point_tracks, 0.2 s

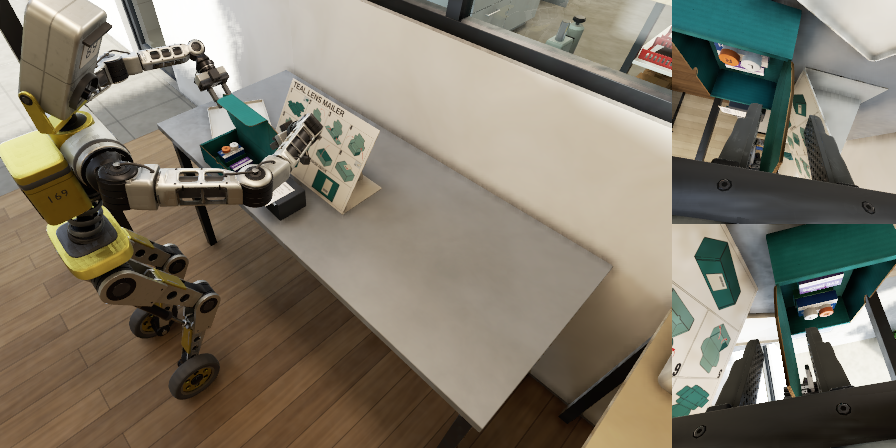R -186 -267 1376, -53 6 85, -72 50 -48, 40. L -406 -448 1538, 49 86 13, 74 -49 47, 40. Base. Camera 1791, 0 -67 -74
0: (294.8, 133.3, 1.274)
1: (285.5, 138.3, 1.390)
2: (271.2, 145.8, 1.361)
10: (207.7, 71.7, 1.523)
11: (231.8, 98.5, 1.553)
12: (217.8, 104.2, 1.524)
base: (0.000, 0.000, 0.000)

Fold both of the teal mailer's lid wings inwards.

0: (294.2, 134.0, 1.278)
1: (285.0, 139.0, 1.394)
2: (270.8, 146.4, 1.365)
10: (208.5, 73.1, 1.524)
11: (232.6, 99.9, 1.553)
12: (218.6, 105.6, 1.525)
